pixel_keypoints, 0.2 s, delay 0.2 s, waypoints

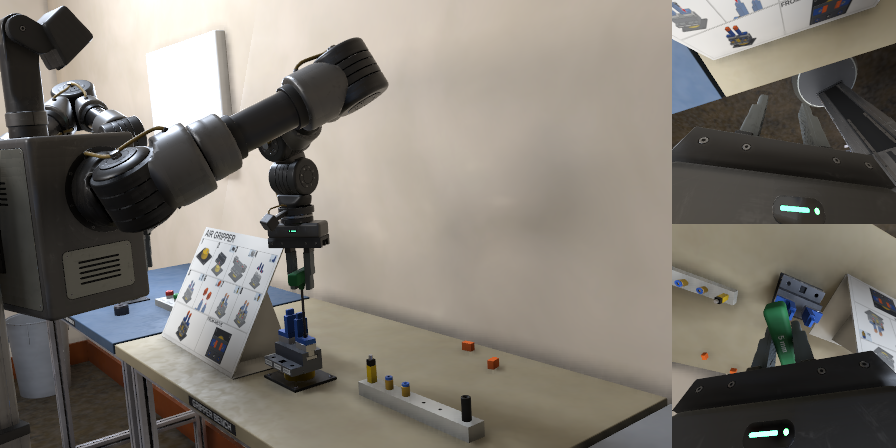R -66 115 1367, 7 99 13, -93 2 36, 21. L -426 90 1559, 7 99 14, 9 13 -99, 44. Base. Camera 500, -7 -99 -14

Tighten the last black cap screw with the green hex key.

R462497498468588497466586500 L304479500307562500312555500 B500500500
